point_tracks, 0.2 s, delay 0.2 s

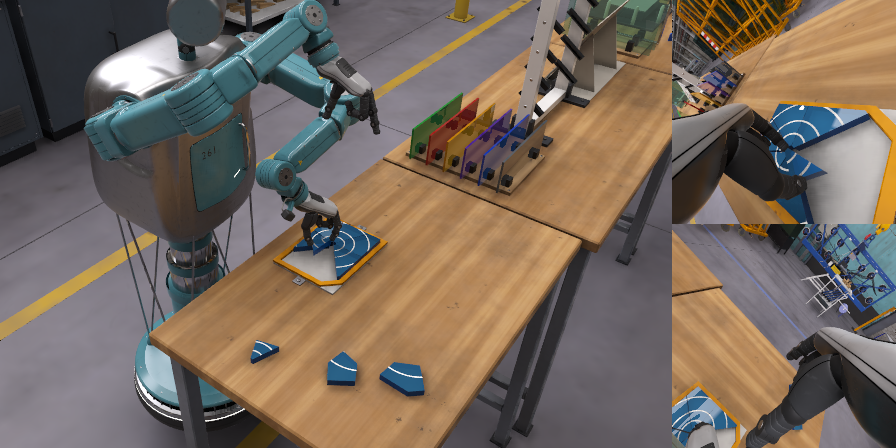R 32 -212 1347, -3 79 61, 87 32 -38, 72, tips 15 -12 123, 15 106 124, 6 44 75. L -35 35 1556, -3 79 61, -93 21 -31, 25, tips 15 -19 124, 15 -75 125, 6 -45 63. Base. Camera 1028, 3 -79 -61
0: (353.1, 66.5, 1.273)
1: (331.3, 114.9, 1.364)
2: (370.1, 126.7, 1.330)
3: (0.015, -0.012, 0.123)
4: (0.015, 0.106, 0.124)
5: (0.006, 0.044, 0.075)
10: (321.3, 196.6, 1.483)
11: (311.6, 239.5, 1.549)
12: (329.3, 235.4, 1.564)
13: (0.015, -0.019, 0.124)
14: (0.015, -0.075, 0.125)
15: (0.006, -0.045, 0.063)
base: (0.000, 0.000, 0.000)

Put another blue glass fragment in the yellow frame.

0: (353.0, 66.6, 1.273)
1: (331.2, 115.0, 1.364)
2: (369.9, 126.7, 1.330)
4: (0.016, 0.106, 0.124)
5: (0.006, 0.044, 0.074)
10: (321.5, 200.2, 1.490)
11: (314.7, 242.1, 1.558)
12: (326.4, 239.4, 1.567)
13: (0.015, -0.033, 0.122)
14: (0.016, -0.062, 0.123)
